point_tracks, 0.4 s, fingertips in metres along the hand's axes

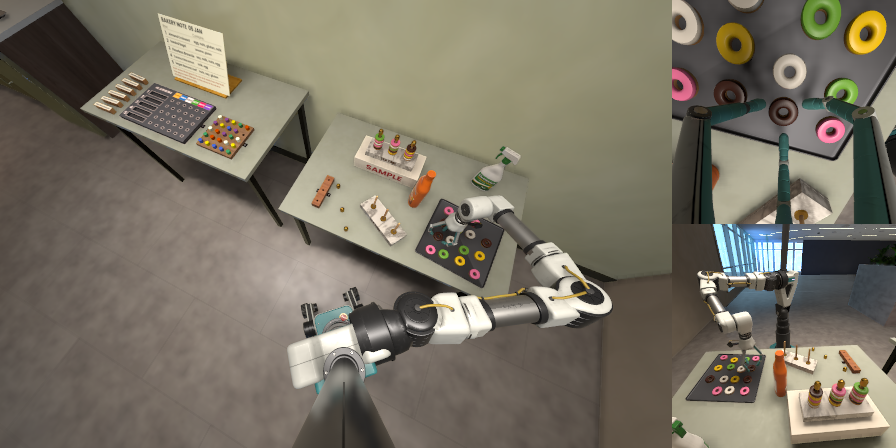R 492 52 1059, 1 37 93, -68 68 -27, 58, tips 0 -35 200, 31 18 199, -30 17 199. Base. Camera 1039, -1 -37 -93
0: (451.0, 224.8, 0.948)
1: (443.5, 228.4, 1.070)
2: (434.3, 239.8, 1.049)
3 thumb: (0.000, -0.035, 0.200)
4 index: (0.031, 0.018, 0.199)
5 middle: (-0.030, 0.017, 0.199)
base: (0.000, 0.000, 0.000)

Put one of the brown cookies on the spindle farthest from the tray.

0: (449.9, 225.8, 0.959)
1: (442.0, 230.0, 1.080)
2: (434.1, 239.8, 1.062)
3 thumb: (0.000, -0.029, 0.200)
4 index: (0.027, 0.016, 0.199)
5 middle: (-0.026, 0.015, 0.199)
